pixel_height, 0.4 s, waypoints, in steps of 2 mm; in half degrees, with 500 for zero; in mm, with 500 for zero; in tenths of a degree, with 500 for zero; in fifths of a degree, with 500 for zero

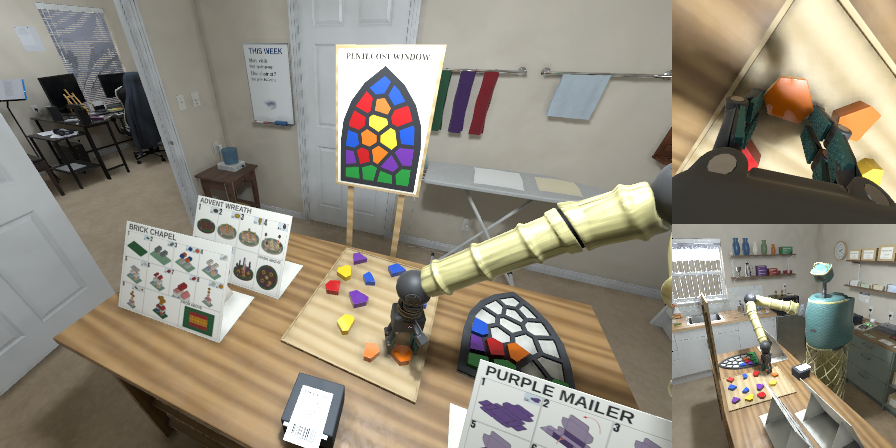R 190 730 474, 0 100 0, -100 0 4, 60. Base. Head 0 33. Camera 1627, 0 55 83, 100 0 0

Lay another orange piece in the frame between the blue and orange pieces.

R401342451500500500488 B500500500 E501500
